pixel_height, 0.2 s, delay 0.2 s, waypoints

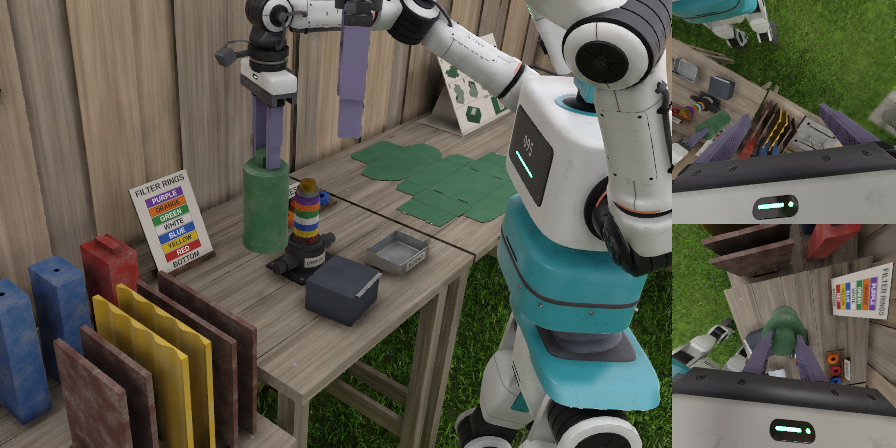R -97 488 1100, 0 100 1, -52 -1 85, 41. L 30 249 721, 0 100 0, 0 0 -100, 128. Base. Camera 822, 3 49 87, 100 -6 0

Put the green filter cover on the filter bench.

R265217205499605500490 L348103573 B500500500
